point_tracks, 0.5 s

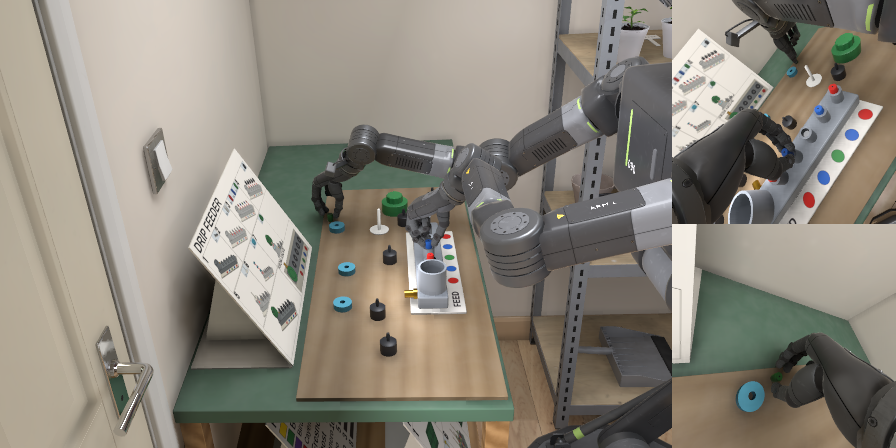R -15 -32 1720, 7 87 49, -78 -26 57, 23, tips 15 27 124, 24 65 125, 7 66 125, -10 40 66, -21 39 60. L 198 34 1467, 7 87 49, 88 18 -44, 4, tips 15 -35 124, 24 -51 125, 7 -57 125, -10 -43 55, -22 -41 51. Base. Camera 843, -7 -87 -49
0: (325.3, 166.2, 1.662)
1: (335.5, 212.2, 1.708)
2: (322.2, 208.0, 1.732)
3: (0.015, 0.027, 0.124)
4: (0.024, 0.065, 0.125)
5: (0.007, 0.066, 0.125)
6: (-0.010, 0.040, 0.066)
7: (-0.021, 0.039, 0.060)
10: (427.7, 188.6, 1.409)
11: (433.3, 240.1, 1.462)
12: (422.6, 237.9, 1.472)
13: (0.015, -0.035, 0.124)
14: (0.024, -0.051, 0.125)
15: (0.007, -0.057, 0.125)
16: (-0.010, -0.043, 0.055)
17: (-0.022, -0.041, 0.051)
base: (0.000, 0.000, 0.000)

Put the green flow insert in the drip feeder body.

0: (325.5, 168.5, 1.664)
1: (333.0, 213.5, 1.715)
2: (324.9, 210.9, 1.730)
3: (0.015, 0.036, 0.124)
4: (0.024, 0.054, 0.126)
5: (0.007, 0.056, 0.125)
7: (-0.021, 0.039, 0.059)
10: (428.2, 189.3, 1.409)
11: (432.8, 240.5, 1.464)
12: (424.0, 238.8, 1.472)
13: (0.016, -0.047, 0.120)
14: (0.023, -0.048, 0.123)
15: (0.006, -0.048, 0.120)
16: (-0.010, -0.044, 0.055)
17: (-0.021, -0.041, 0.051)
